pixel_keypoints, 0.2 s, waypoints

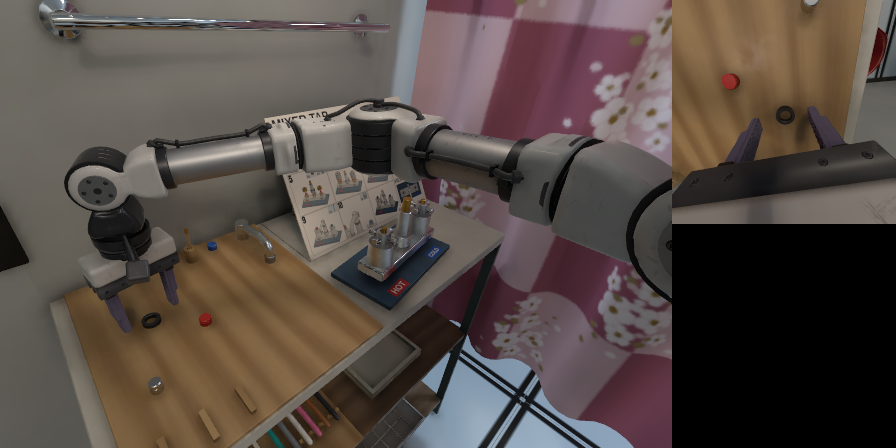R -294 134 539, -3 85 53, -63 39 -67, 64. Base. Camera 451, 5 -85 -53

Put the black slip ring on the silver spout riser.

R293543511333617497294650525 B499500500
